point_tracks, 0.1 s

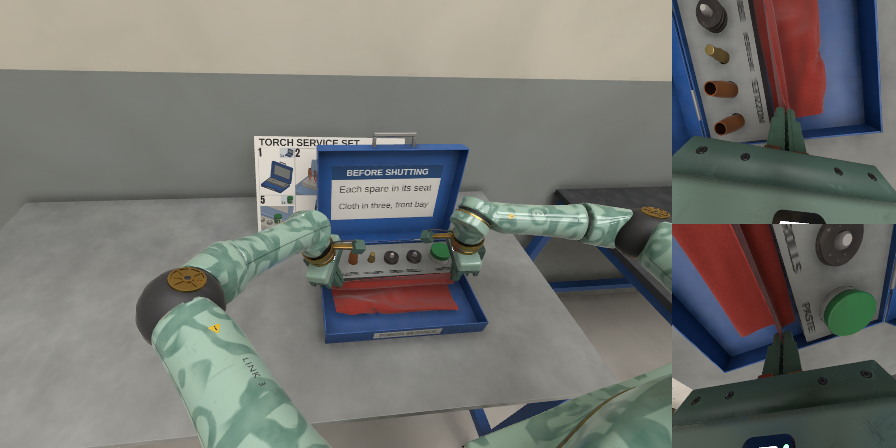R 302 128 797, 9 68 72, 1 -73 69, 2. L 5 138 763, 29 61 74, -27 79 -54, 2. Base. Camera 688, 5 -73 -69
0: (463.8, 243.4, 0.710)
1: (455.0, 277.1, 0.789)
2: (452.8, 269.9, 0.804)
10: (321.0, 253.5, 0.674)
11: (335.8, 283.8, 0.757)
12: (338.2, 275.8, 0.769)
base: (0.000, 0.000, 0.000)

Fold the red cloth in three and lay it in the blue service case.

0: (467.3, 254.8, 0.706)
1: (457.3, 289.0, 0.782)
2: (455.6, 282.3, 0.797)
10: (325.8, 263.4, 0.672)
11: (335.1, 296.2, 0.751)
12: (338.4, 289.2, 0.763)
